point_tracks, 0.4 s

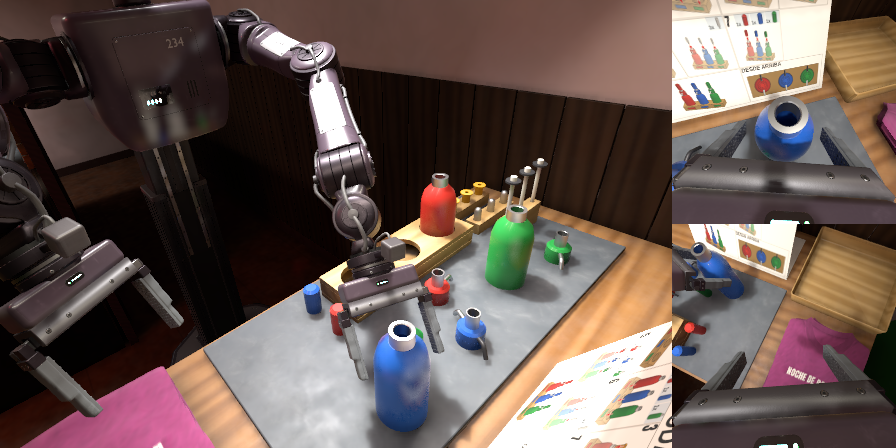R -222 146 426, 49 81 32, -36 52 -77, 110. L 91 188 548, 28 95 -16, -94 24 -23, 106. Base. Camera 585, -8 -84 -53
0: (54.2, 272.1, 0.388)
1: (173.4, 314.2, 0.476)
2: (82.2, 408.5, 0.376)
10: (373.8, 273.9, 0.568)
11: (357.4, 370.4, 0.534)
12: (438.2, 342.0, 0.563)
base: (0.000, 0.000, 0.000)

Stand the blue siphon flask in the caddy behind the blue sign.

0: (54.5, 271.6, 0.388)
1: (173.6, 313.7, 0.476)
2: (82.5, 407.9, 0.376)
10: (375.1, 278.0, 0.567)
11: (358.9, 375.0, 0.532)
12: (439.8, 346.2, 0.561)
